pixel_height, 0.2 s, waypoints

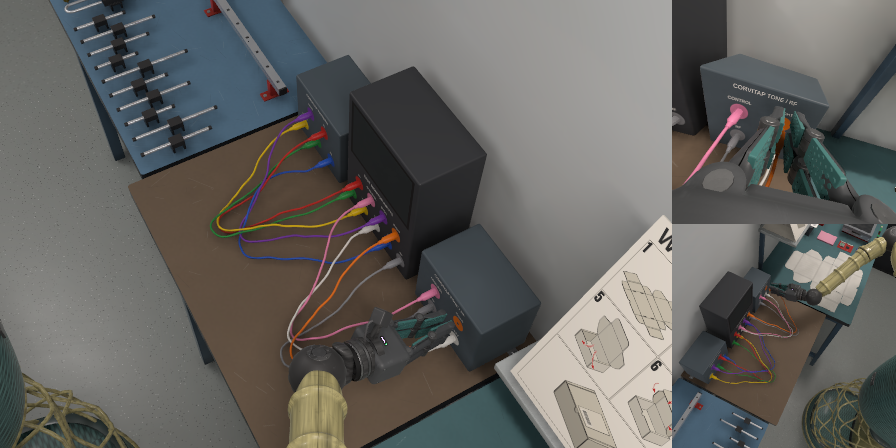R 165 1212 601, 83 30 47, 49 0 -87, 11. Camera 1333, 0 83 55, 100 0 0

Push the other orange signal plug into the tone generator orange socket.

R439326121500500500489
